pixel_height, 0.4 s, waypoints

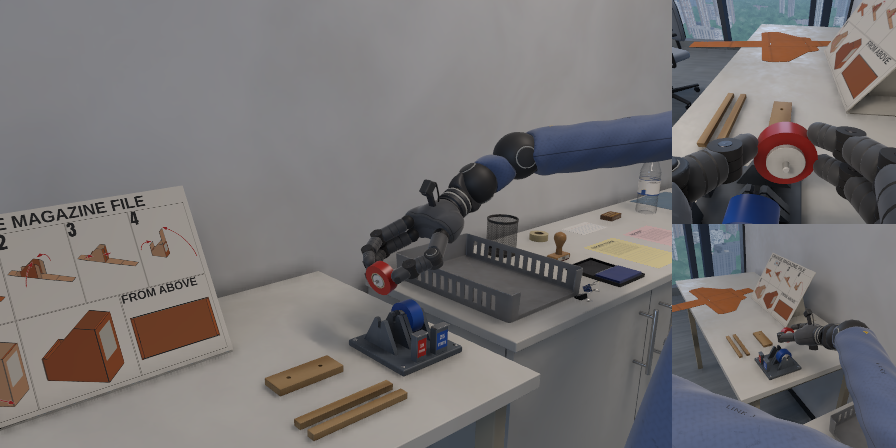R 83 379 1030, -68 42 -60, -65 3 76, 44, tips 0 -33 176, 15 29 177, -15 37 178. Camera 513, 0 28 96, 100 1 0

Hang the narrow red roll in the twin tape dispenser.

R395284113475510516485t500515496i500493498m500484497
